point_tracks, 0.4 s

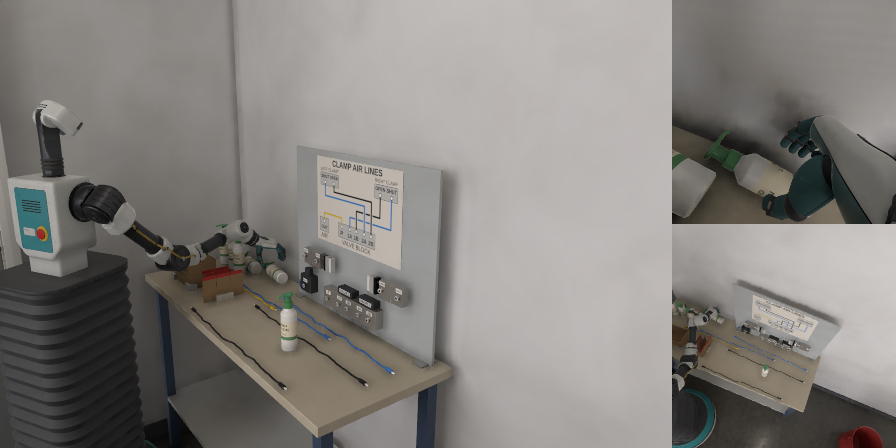R -272 153 2277, 15 87 46, 86 -35 38, 64, tips 15 7 124, 21 86 125, 4 86 125, -12 87 122, -28 89 109. Base. Camera 809, 0 -97 -26
0: (264.3, 234.6, 2.221)
1: (261.3, 263.0, 2.261)
2: (279.4, 255.5, 2.292)
3: (0.015, 0.007, 0.124)
4: (0.021, 0.086, 0.125)
5: (0.004, 0.086, 0.125)
6: (-0.012, 0.087, 0.122)
7: (-0.028, 0.089, 0.109)
base: (0.000, 0.000, 0.000)

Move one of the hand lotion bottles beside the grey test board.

0: (264.3, 235.5, 2.222)
1: (261.4, 263.8, 2.262)
2: (279.5, 256.2, 2.293)
4: (0.022, 0.086, 0.125)
6: (-0.013, 0.087, 0.121)
base: (0.000, 0.000, 0.001)
